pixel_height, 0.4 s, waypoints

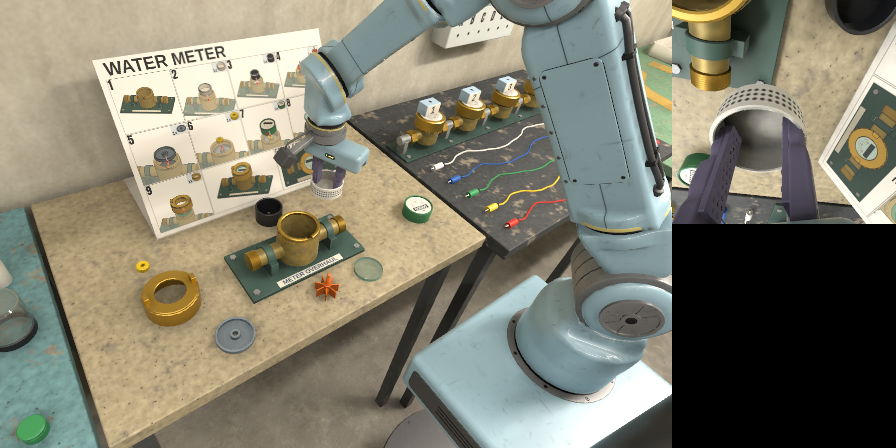R 25 474 609, -1 100 1, -88 -1 48, 32. Camera 579, 8 69 72, 99 -11 0

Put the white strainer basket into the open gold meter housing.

R296191129499493500502
